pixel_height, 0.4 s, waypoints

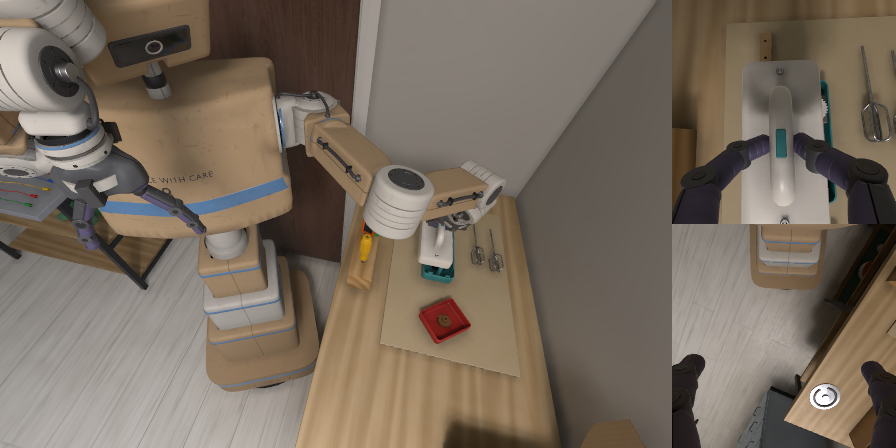R -269 367 266, 0 100 0, 98 0 21, 126, tips 0 -74 146, 0 74 147. L 321 673 532, 9 89 44, 97 1 -22, 14, tips 0 14 146, 0 -17 146. Base. Camera 838, 2 78 62, 100 -3 0

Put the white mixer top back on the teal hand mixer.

R145233471501500500500 L449232141499502499486t500486494i500521490 B500501500
